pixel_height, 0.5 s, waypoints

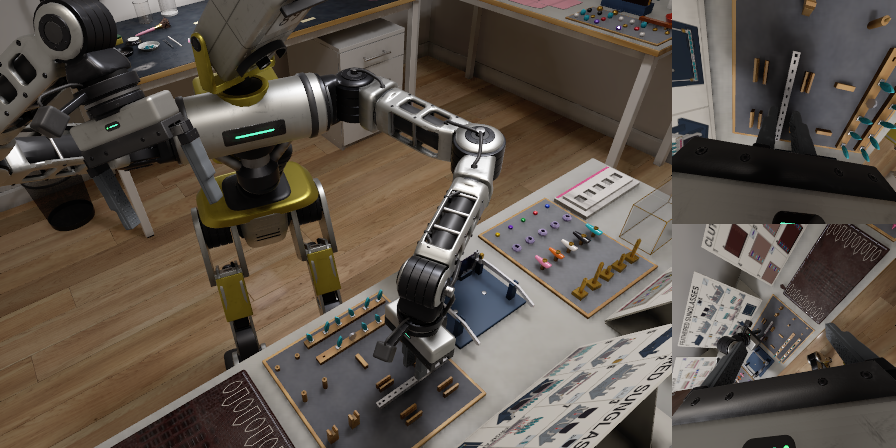R -217 366 458, 31 90 -32, -94 34 6, 110. L 94 733 465, 0 100 0, -55 0 83, 18. Base. Camera 799, -3 66 75, 100 5 0

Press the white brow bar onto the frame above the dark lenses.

R168204433 L414367056500499500500 B500500500
